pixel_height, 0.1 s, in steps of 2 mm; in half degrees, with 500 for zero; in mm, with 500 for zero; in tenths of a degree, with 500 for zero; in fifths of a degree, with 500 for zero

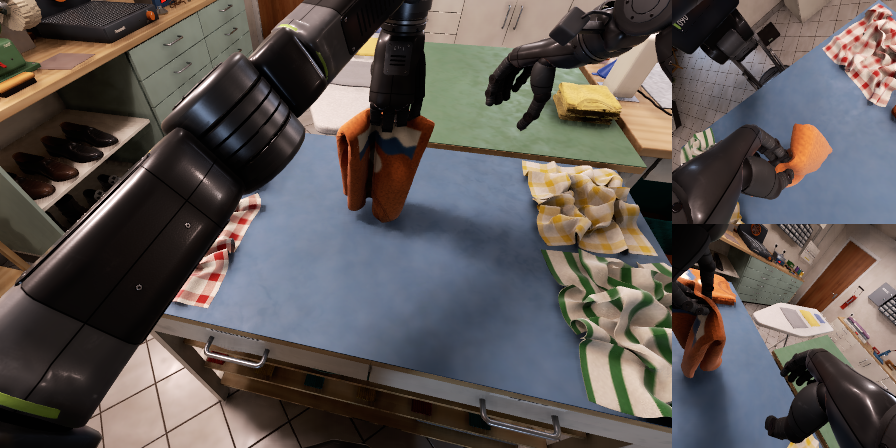R 292 273 511, -3 100 8, -36 -9 93, 59, tips 15 10 124, 21 84 125, 3 84 125, -13 85 122, -28 87 109. L 76 275 505, 8 84 54, 12 -54 83, 0, tips 16 -41 123, 21 -57 125, 4 -56 125, -13 -52 122, -28 -54 109. Base. Head 9 46. Camera 1396, 0 74 67, 100 1 0

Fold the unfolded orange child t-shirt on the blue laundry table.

R508109562500500500499t500500500i500499500m500500500r500500500 L381112561500500500501t501491496i500508497m500503498r500500500 E499500
